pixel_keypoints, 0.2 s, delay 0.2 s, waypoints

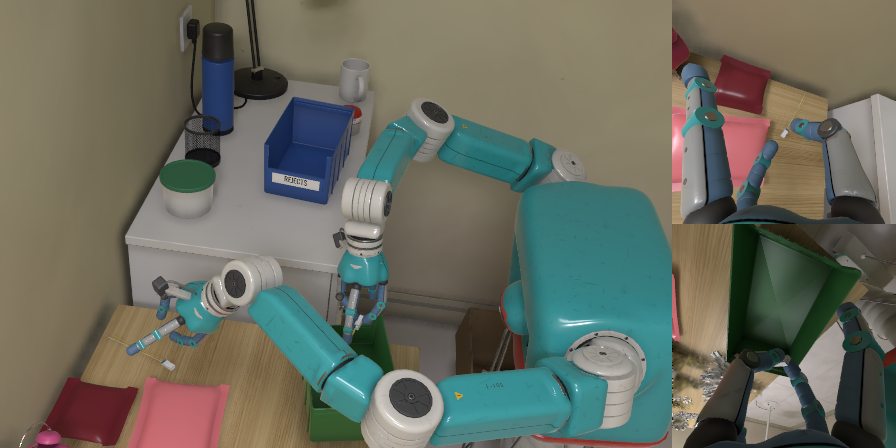R 42 157 1312, -3 91 41, 95 16 -28, 4, tips 0 -9 123, 76 0 121, 0 9 123, -76 0 121. L -271 164 1250, -70 39 60, -52 -86 -5, 24, tips 0 19 123, 92 0 112, 0 -18 123, -96 0 108. Camera 1068, 9 -80 -59

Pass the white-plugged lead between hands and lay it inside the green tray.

R522589528516675529526678531t500509495i500500500m500488494r500500500 L377613499326630500342668500i504500496m500500500r500500500
